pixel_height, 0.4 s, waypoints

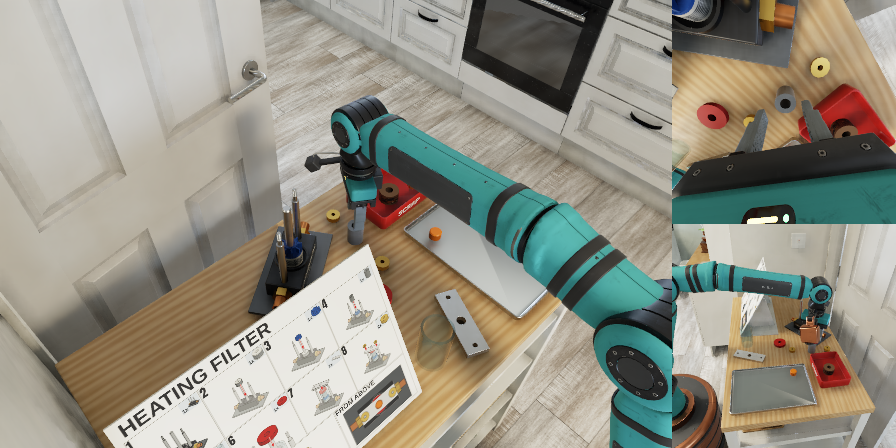R 39 812 742, -1 100 -1, -18 1 98, 48. Camera 893, 0 75 66, 100 0 0

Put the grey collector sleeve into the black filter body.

R355227037501499498500
